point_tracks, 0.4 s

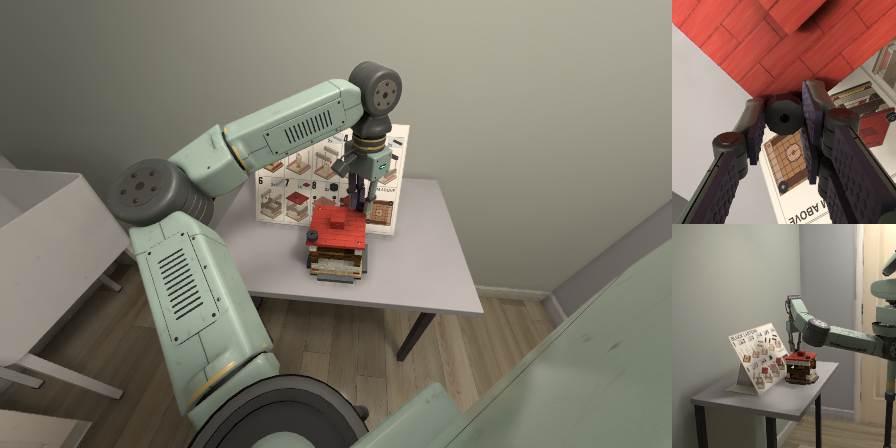R 62 -48 557, 0 71 71, -65 -54 54, 24. Base. Head -30 45. Camera 1329, 0 -71 -71
0: (365.8, 157.4, 0.472)
1: (367.8, 207.6, 0.545)
2: (354.8, 198.5, 0.568)
base: (0.000, 0.000, 0.000)
head: (-0.522, 0.787)

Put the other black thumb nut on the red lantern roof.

0: (365.1, 158.5, 0.473)
1: (369.5, 210.1, 0.542)
2: (352.2, 197.8, 0.574)
head: (-0.520, 0.786)
